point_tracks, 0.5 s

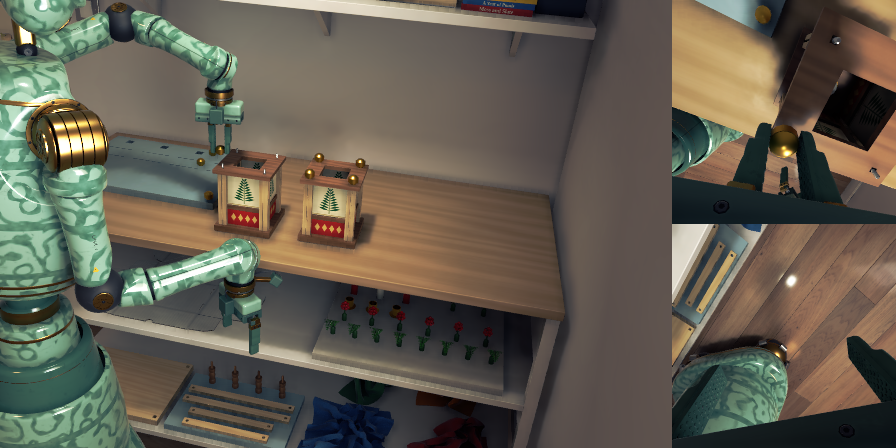R -220 254 1515, -6 88 47, 61 40 -68, 110. L -291 -191 1660, -6 88 47, 100 8 -1, 25. Base. Camera 1625, 6 -88 -47
0: (238.9, 289.9, 1.459)
1: (225.3, 319.2, 1.560)
2: (254.0, 348.7, 1.471)
10: (218.5, 100.7, 1.604)
11: (228.2, 147.6, 1.660)
12: (210.6, 146.3, 1.661)
base: (0.000, 0.000, 0.000)

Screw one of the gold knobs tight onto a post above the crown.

0: (238.7, 289.8, 1.459)
1: (225.2, 319.1, 1.560)
2: (253.9, 348.6, 1.471)
10: (220.7, 105.3, 1.604)
11: (229.5, 151.8, 1.660)
12: (215.0, 151.0, 1.660)
